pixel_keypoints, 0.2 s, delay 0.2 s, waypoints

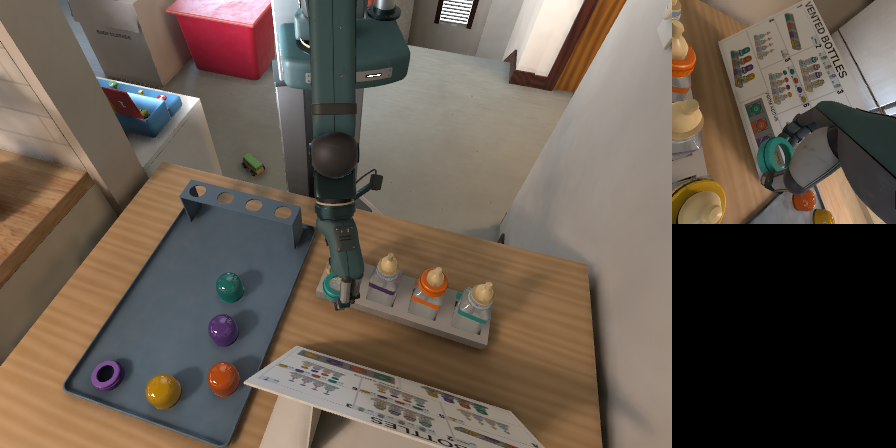R 5 106 724, -17 62 76, 26 78 -57, 47, tips 15 16 124, 21 78 126, 4 78 125. Base. Camera 812, 2 -60 -80

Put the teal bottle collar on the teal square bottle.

R583512464554557463567596474t501516498i500490499m500494499 B500500500
